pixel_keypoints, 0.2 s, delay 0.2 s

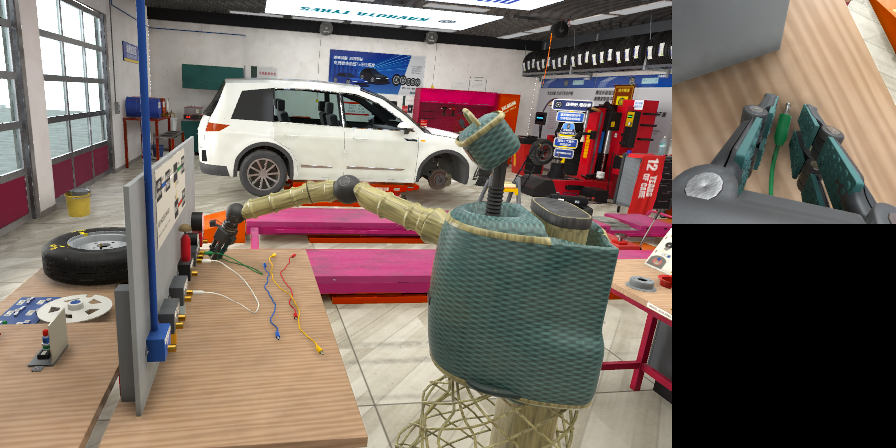R -526 129 2092, -48 75 45, 48 -20 85, 25. Base. Camera 725, 6 -96 -26

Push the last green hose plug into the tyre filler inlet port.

R390512500378543505381542495 B500500500
